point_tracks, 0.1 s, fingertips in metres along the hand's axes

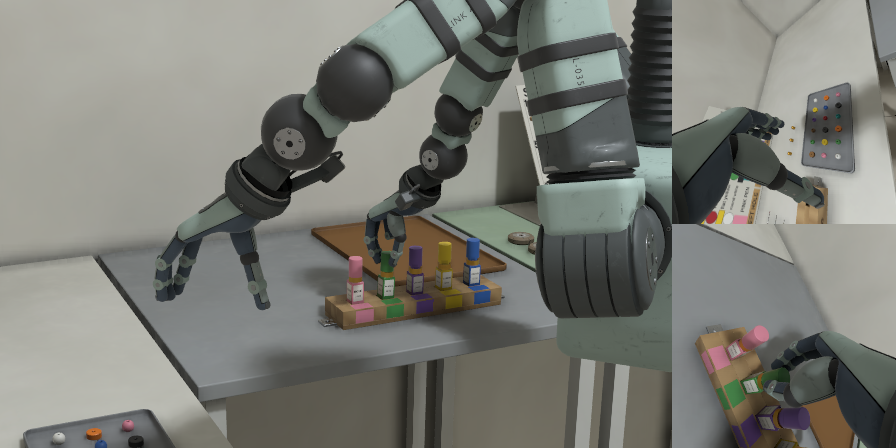R 78 53 1741, 0 96 28, -72 -19 67, 13, tips 13 26 104, 20 51 104, 5 53 106, -8 35 47. L -119 70 1127, 0 96 29, 92 11 -36, 81, tips 13 10 103, 18 -89 104, 3 -89 105, -11 -90 102. Base. Camera 1444, 0 -96 -29
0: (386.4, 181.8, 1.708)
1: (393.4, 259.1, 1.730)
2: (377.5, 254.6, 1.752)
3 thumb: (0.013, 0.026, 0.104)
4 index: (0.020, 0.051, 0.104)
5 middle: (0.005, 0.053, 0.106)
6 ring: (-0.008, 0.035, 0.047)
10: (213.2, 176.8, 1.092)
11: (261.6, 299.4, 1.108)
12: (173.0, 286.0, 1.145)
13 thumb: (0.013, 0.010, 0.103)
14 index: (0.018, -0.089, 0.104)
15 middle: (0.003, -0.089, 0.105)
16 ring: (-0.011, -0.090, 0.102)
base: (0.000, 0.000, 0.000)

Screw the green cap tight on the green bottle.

0: (386.4, 181.7, 1.708)
1: (387.2, 258.4, 1.733)
2: (382.2, 254.6, 1.751)
3 thumb: (0.013, 0.041, 0.099)
4 index: (0.020, 0.049, 0.104)
5 middle: (0.005, 0.042, 0.101)
6 ring: (-0.009, 0.036, 0.047)
10: (213.4, 177.1, 1.092)
11: (261.8, 299.6, 1.108)
12: (173.1, 286.1, 1.145)
